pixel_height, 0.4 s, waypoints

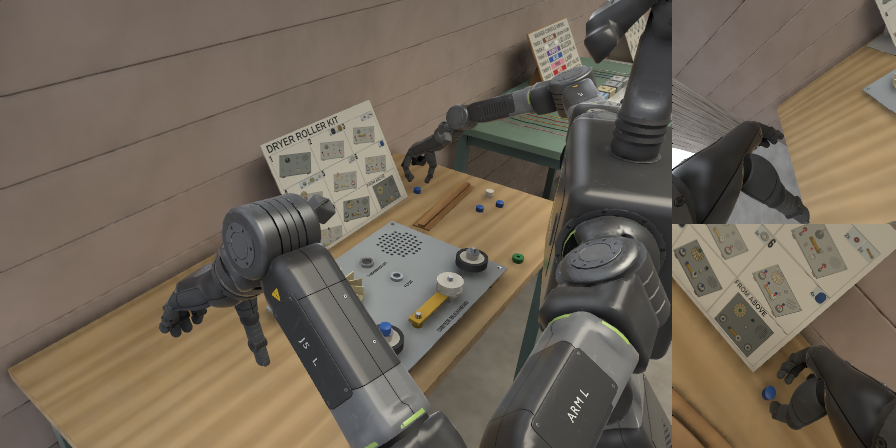R 240 726 1438, 0 100 0, -92 1 40, 33, tips 15 23 124, 24 71 125, 6 71 125, -10 40 66, -21 39 59. L -138 469 498, 0 100 0, 82 0 -57, 96, tips 15 12 123, 21 -106 124, 4 -106 125, -13 -107 122, -28 -104 102. Base. Camera 774, 0 52 85, 100 1 0

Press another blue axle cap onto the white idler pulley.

R417181036501500501501t500500500i500500500m500500500r500500499l501500500 B500500500
